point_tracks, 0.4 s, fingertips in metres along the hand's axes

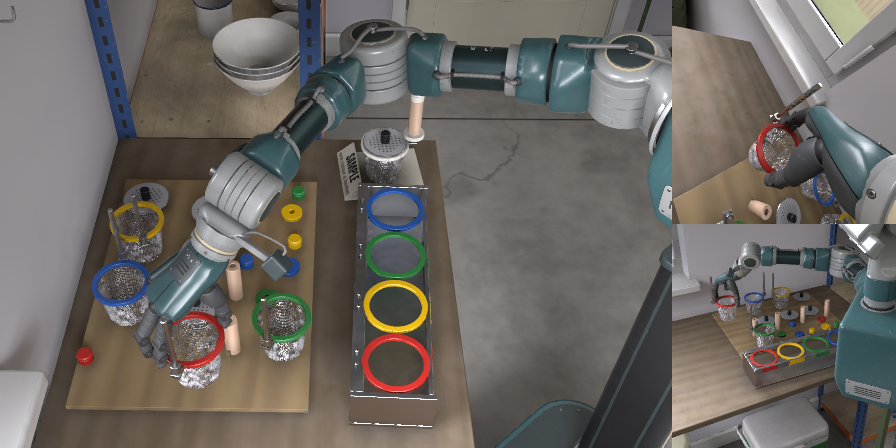R -186 145 1054, -1 68 73, -82 42 -40, 80, tips 15 1 125, 24 97 126, 7 96 126, -9 41 58, -21 40 52. Base. Camera 1047, 1 -68 -73
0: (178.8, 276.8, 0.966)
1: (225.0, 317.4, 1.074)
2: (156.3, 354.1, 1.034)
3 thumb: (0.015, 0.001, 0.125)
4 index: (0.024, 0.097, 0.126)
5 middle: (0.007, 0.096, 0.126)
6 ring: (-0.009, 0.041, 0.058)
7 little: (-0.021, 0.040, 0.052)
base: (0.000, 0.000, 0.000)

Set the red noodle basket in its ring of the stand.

0: (254.0, 265.6, 0.943)
1: (294.0, 323.3, 1.035)
2: (226.4, 329.8, 1.027)
3 thumb: (0.016, 0.022, 0.125)
4 index: (0.023, 0.089, 0.128)
5 middle: (0.007, 0.084, 0.125)
6 ring: (-0.010, 0.042, 0.057)
7 little: (-0.022, 0.042, 0.050)
